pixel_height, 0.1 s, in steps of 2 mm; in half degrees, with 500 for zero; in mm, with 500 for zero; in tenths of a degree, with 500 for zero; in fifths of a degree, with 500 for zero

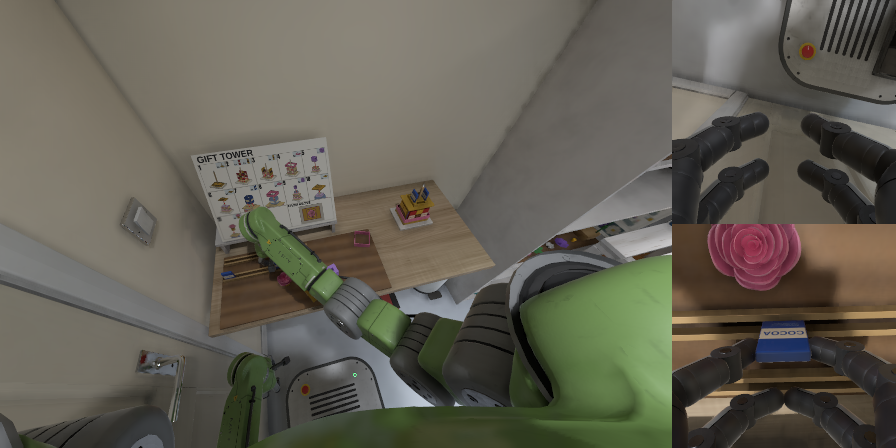R -207 710 382, -4 99 16, -97 0 -23, 29, tips 18 -22 146, 18 23 146, -18 7 142, -18 -8 141. L -224 932 39, 0 100 0, 43 0 -90, 21, tips 18 18 146, 18 -18 147, -18 -18 147, -18 18 147. Base. Head -14 53. Camera 1622, 0 80 60, 100 0 0

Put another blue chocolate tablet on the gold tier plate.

R276254464500500500485t500506499i500492499m500507503r500493503 L270376345500500500501t500500500i500500500m500500500r500500500 B500500500
